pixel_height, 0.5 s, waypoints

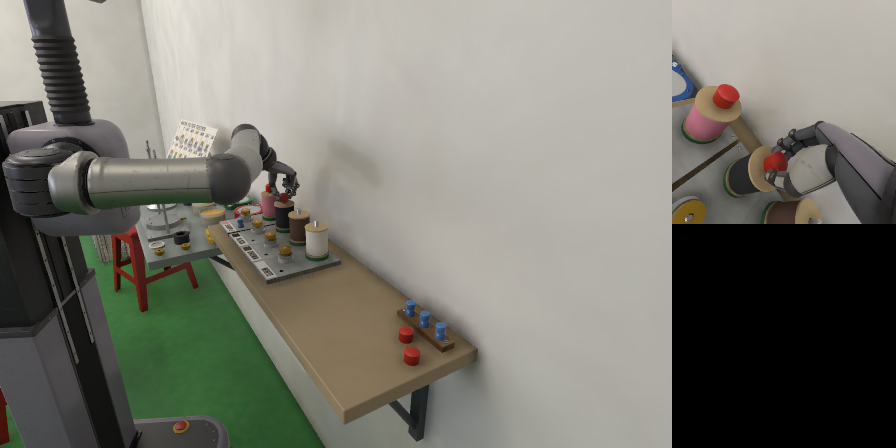R -146 350 1067, 1 100 4, 80 -4 60, 17, tips 12 24 104, 21 53 105, 5 54 104, -9 37 47. Base. Camera 462, 0 38 93, 100 1 0

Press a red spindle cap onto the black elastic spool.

R283193117498500501485t503524491i497488496m500490497r500500500 B500500500
